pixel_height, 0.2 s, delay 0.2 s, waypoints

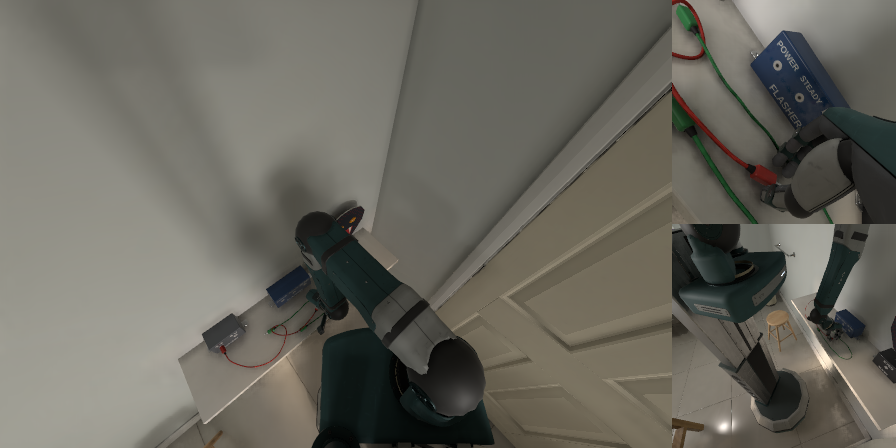R -73 1013 338, 9 99 10, -75 0 66, 21, tips 15 28 124, 21 66 125, 4 63 125. Base. Camera 1029, 0 81 59, 100 0 0

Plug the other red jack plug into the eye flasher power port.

R316304016500500500499t500500500i501499499m500501500 B500500500
